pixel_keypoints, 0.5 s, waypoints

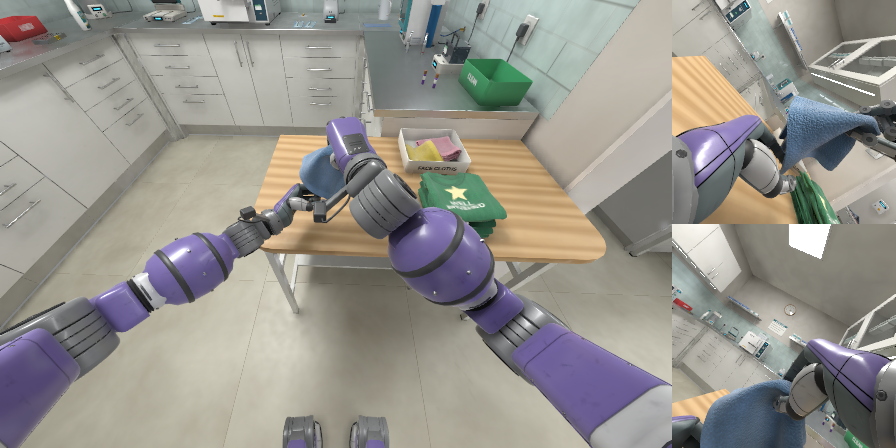R -6 -151 459, -18 -14 97, -18 -97 -18, 2, tips 15 34 124, 16 58 124, 6 45 63, -10 43 56. L -17 -69 554, 100 -5 0, 4 78 -62, 9, tips 16 -30 124, 16 -63 125, 6 -44 74, -10 -40 66. Base. Head 0 52. Camera 1310, 0 -62 -78

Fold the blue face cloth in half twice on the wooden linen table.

R509369500497395499495384501t501515495i502487495m500499501r500499500 L444461500492461505492453495t500487497i501510498m500500497r500500498 B500500500
